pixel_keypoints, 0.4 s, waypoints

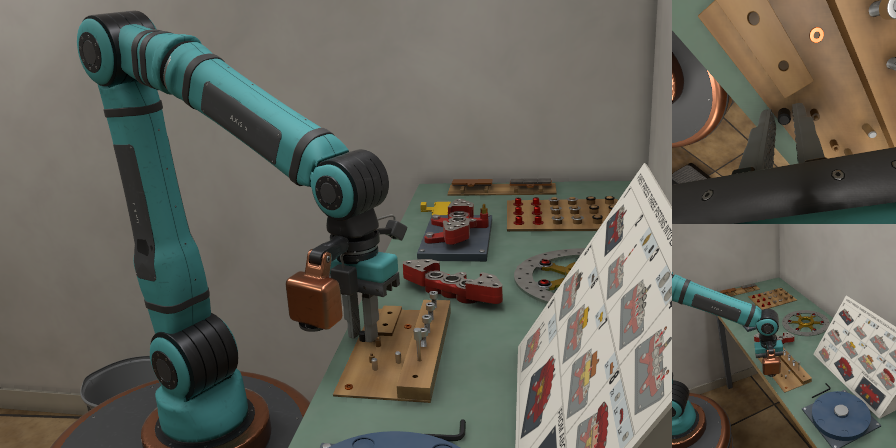R 39 156 1034, 9 94 32, 82 11 -56, 19. Camera 505, -9 -94 -32

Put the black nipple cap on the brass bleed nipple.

R519544500520655495532659505
